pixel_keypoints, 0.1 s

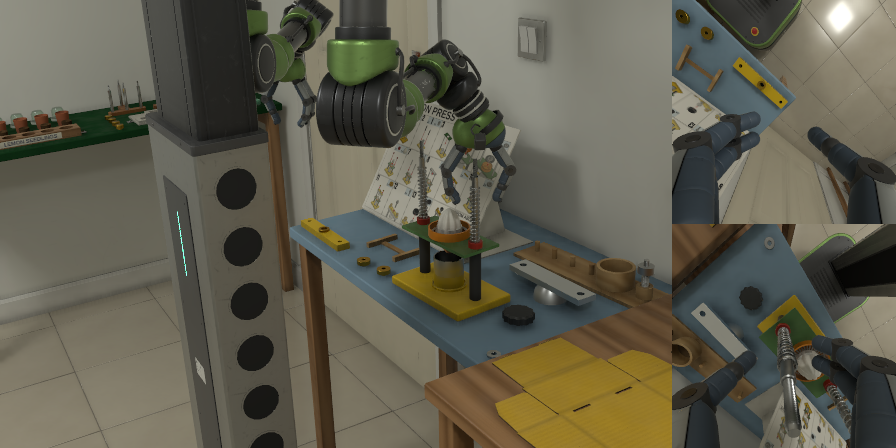R 250 -54 1458, 2 94 34, -100 1 5, 57, tips 0 -37 145, 12 37 146, -12 36 147. L -104 -238 1845, 6 93 37, -91 -10 40, 49, tips 0 33 145, 12 -32 146, -12 -32 146. Base. Camera 732, -7 -93 -37

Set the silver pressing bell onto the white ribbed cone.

R641351499662449498616450499t500499500i500501500m500500500 L449262500439340501468342499t500500501i500500500m500500500 B500500500
